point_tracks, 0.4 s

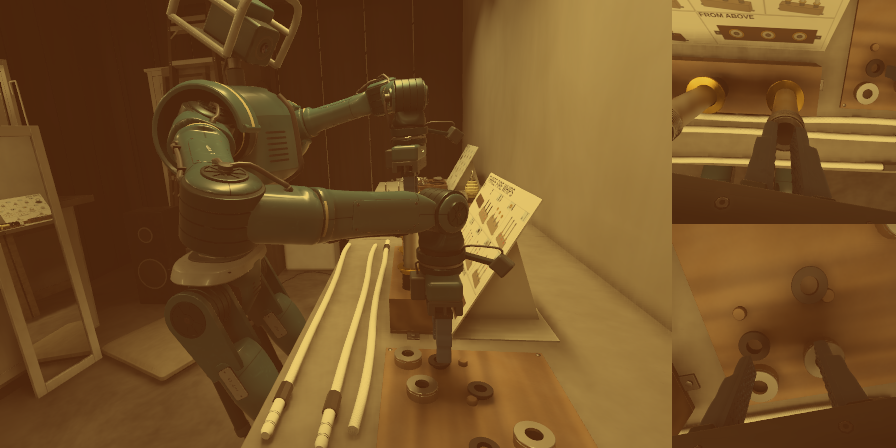R 163 183 601, 7 97 24, -15 24 -96, 54. L 150 -35 772, 8 97 23, -35 25 -90, 14. Base. Camera 388, -7 -97 -23
0: (439.8, 268.3, 0.572)
1: (438.2, 329.3, 0.636)
2: (443.3, 355.1, 0.565)
10: (408.6, 143.8, 0.744)
11: (408.9, 207.0, 0.757)
12: (412.0, 203.6, 0.788)
base: (0.000, 0.000, 0.000)

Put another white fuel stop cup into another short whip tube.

0: (439.7, 268.6, 0.573)
1: (438.0, 329.6, 0.636)
2: (443.1, 355.5, 0.565)
10: (415.2, 132.0, 0.787)
11: (414.5, 193.7, 0.781)
12: (418.8, 188.0, 0.847)
